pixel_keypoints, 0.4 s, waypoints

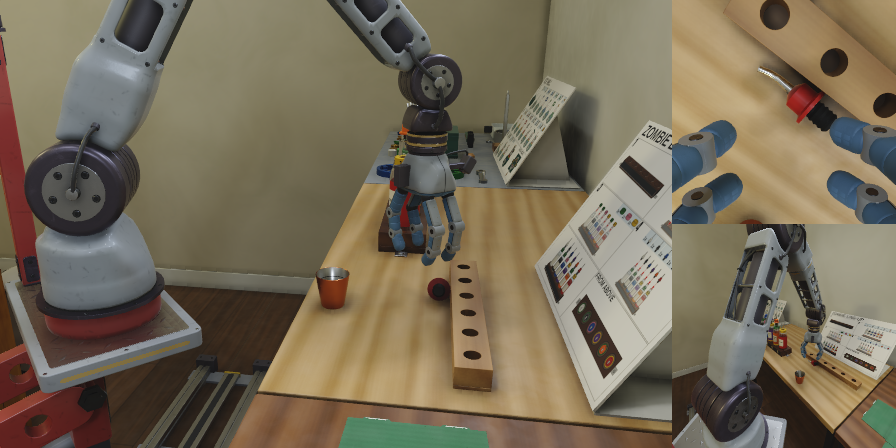R 135 35 897, 1 95 31, 48 27 -83, 55, tips 18 -36 146, 18 35 147, -18 35 146, -18 -35 146. Base. Camera 400, -1 -95 -31

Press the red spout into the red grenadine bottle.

R595422487590523495592550480t500500500i500500500r500500500 B500500500
